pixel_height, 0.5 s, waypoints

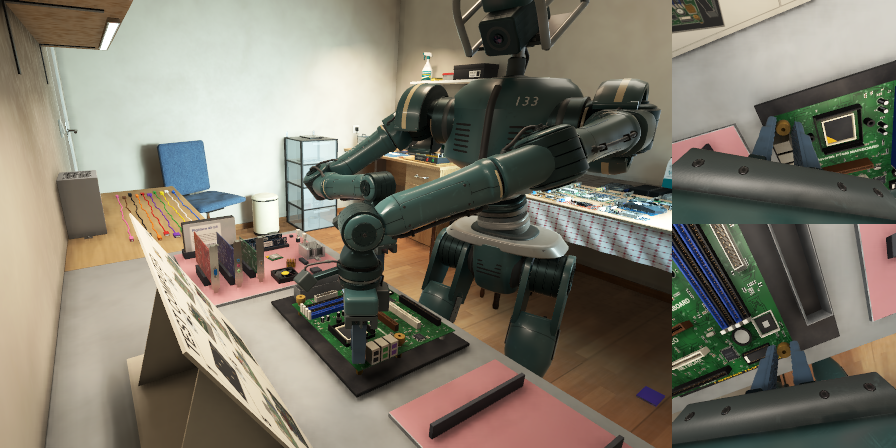R 93 386 816, 1 100 0, -35 0 94, 19. L 38 385 535, 1 100 0, -1 0 100, 23. Base. Camera 443, 0 31 95, 100 -1 0

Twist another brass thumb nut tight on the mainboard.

R374274057499499500492 L357349057500439500490
